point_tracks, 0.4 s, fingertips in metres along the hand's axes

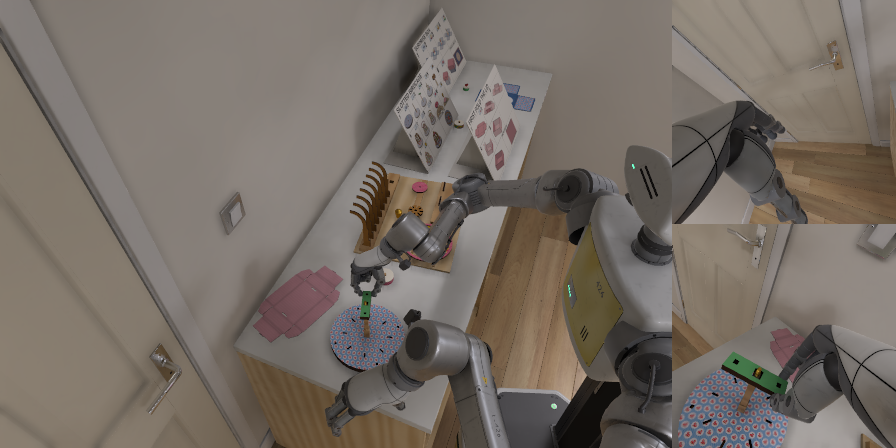R 86 188 1365, 6 82 57, -99 -4 16, 10, tips 16 32 134, 17 68 135, 7 49 68, -11 46 61. L 57 339 909, 7 68 73, 97 -21 9, 104, tips 9 10 133, 25 -112 135, 6 -113 135, -11 -113 131. Base. Camera 1310, -7 -68 -73
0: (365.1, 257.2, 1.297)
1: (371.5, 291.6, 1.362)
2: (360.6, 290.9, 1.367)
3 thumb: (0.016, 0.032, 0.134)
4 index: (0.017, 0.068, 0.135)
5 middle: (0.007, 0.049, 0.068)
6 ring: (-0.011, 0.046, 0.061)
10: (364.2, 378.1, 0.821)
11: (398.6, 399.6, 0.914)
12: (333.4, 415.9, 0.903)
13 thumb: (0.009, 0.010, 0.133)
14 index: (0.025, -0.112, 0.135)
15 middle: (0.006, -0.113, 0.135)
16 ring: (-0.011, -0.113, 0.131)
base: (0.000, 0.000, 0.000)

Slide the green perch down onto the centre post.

0: (365.0, 255.6, 1.291)
1: (369.6, 290.1, 1.358)
2: (362.3, 289.7, 1.361)
3 thumb: (0.019, 0.039, 0.132)
4 index: (0.018, 0.062, 0.133)
10: (364.2, 378.0, 0.821)
11: (398.6, 399.5, 0.914)
12: (333.5, 415.9, 0.903)
